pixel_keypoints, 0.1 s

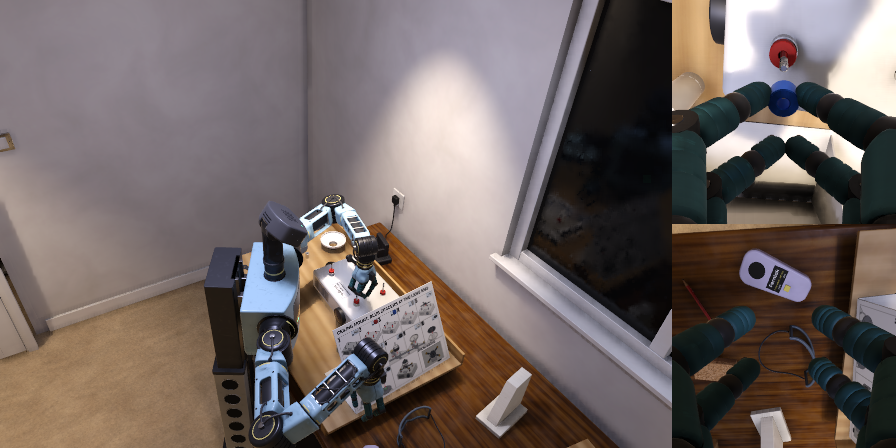R 82 505 1439, -2 80 60, -46 -54 71, 32, tips 19 -24 131, 19 24 131, -19 24 131, -19 -24 131. L 97 251 1918, -2 80 60, 76 -38 53, 12, tips 19 14 131, 19 -15 131, -19 -6 128, -19 8 128. Base. Camera 1607, 3 -80 -60

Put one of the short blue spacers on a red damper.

R531731500534785498523759502i500500500m500499500r500500500 L526564502527598500523602503t500494498i500511496m500502499r500498499 B500500500
